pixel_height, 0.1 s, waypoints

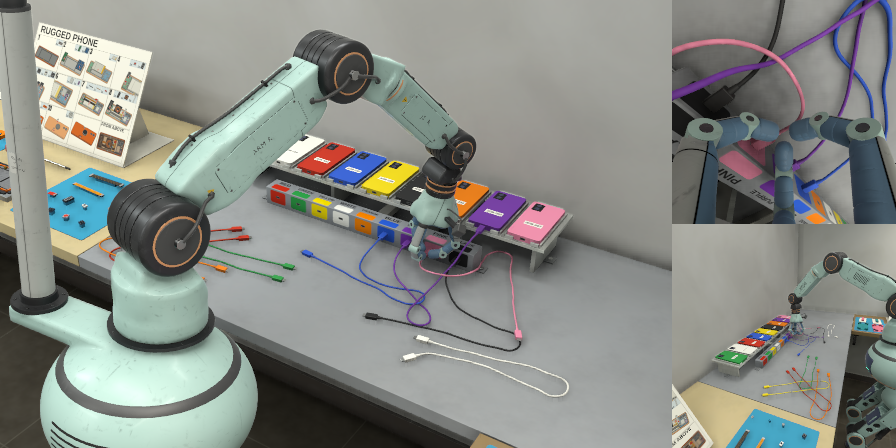R 176 989 1476, -15 99 -2, -98 -14 10, 13, tips 0 -14 133, 13 7 132, -13 7 132. Base. Camera 1019, 0 53 85, 100 0 0

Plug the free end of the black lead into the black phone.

R420244065499500499501t500500499i500501500m500500501 B501500500
